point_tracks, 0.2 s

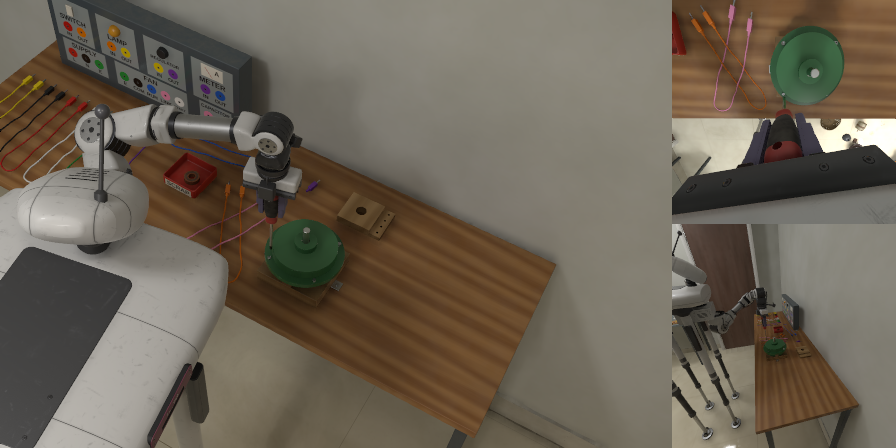R -135 -32 1708, -7 62 78, 96 25 -11, 32. Base. Camera 1569, 8 -62 -78
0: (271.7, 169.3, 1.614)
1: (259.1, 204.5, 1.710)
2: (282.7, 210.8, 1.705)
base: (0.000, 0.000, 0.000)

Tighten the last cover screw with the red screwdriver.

0: (278.3, 158.9, 1.595)
1: (272.1, 198.3, 1.688)
2: (282.3, 198.2, 1.690)
